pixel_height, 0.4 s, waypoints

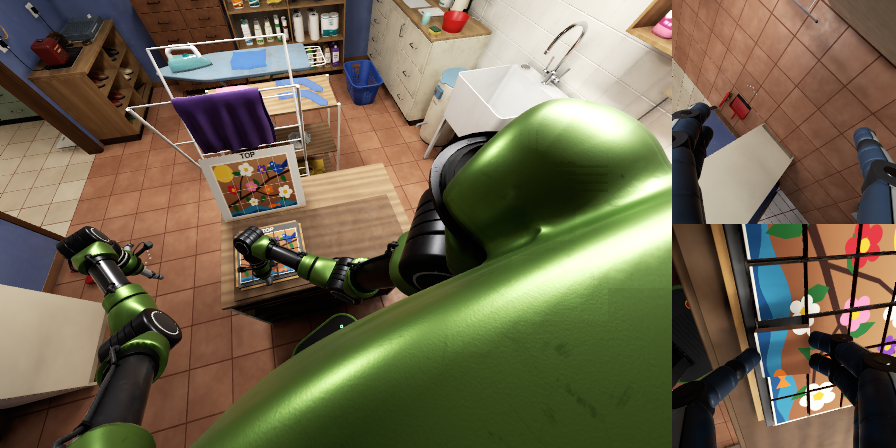R -266 887 272, -4 98 20, -24 -20 95, 43, tips 0 -30 145, 12 30 147, -12 30 147. L -689 773 265, -36 88 32, 66 48 -58, 126, tips 0 75 145, 12 -74 147, -12 -74 147. Base. Head -37 61. Camera 956, 0 88 48, 100 0 0

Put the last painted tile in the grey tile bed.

R269269058500500501486t500508498i500494498m500493499 L142261183500500500500 B500500500 E500500
